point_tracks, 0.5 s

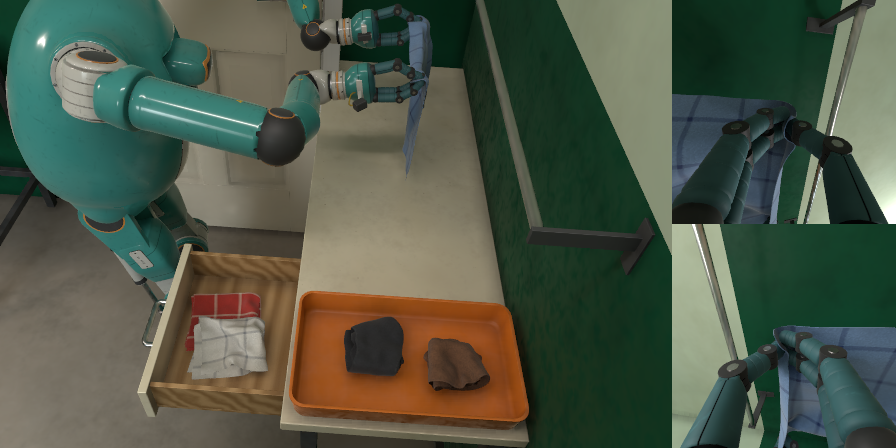R 166 -299 1187, 99 -5 -13, 13 69 71, 0, tips 0 -5 146, 12 3 147, -12 3 146. L 183 -462 1328, 99 -7 -15, -15 -69 -70, 0, tips 0 6 146, 12 -2 147, -12 -1 147. Base. Camera 1760, 4 -69 -72
0: (357.6, 83.0, 1.203)
1: (415.4, 73.8, 1.180)
2: (415.7, 82.2, 1.195)
3: (0.000, -0.005, 0.146)
4: (0.012, 0.003, 0.147)
5: (-0.012, 0.003, 0.146)
10: (362.5, 28.7, 1.346)
11: (414.0, 18.5, 1.321)
12: (414.5, 26.6, 1.335)
13: (0.000, 0.006, 0.146)
14: (0.012, -0.002, 0.147)
15: (-0.012, -0.001, 0.147)
base: (0.000, 0.000, 0.000)

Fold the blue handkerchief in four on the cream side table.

0: (357.5, 82.9, 1.203)
1: (415.3, 73.7, 1.180)
2: (415.7, 82.1, 1.195)
3: (0.000, 0.019, 0.132)
4: (0.012, -0.015, 0.138)
5: (-0.012, -0.014, 0.138)
10: (362.6, 28.7, 1.346)
11: (414.0, 18.5, 1.321)
12: (414.5, 26.6, 1.335)
13: (0.000, -0.017, 0.132)
14: (0.012, 0.016, 0.138)
15: (-0.012, 0.017, 0.136)
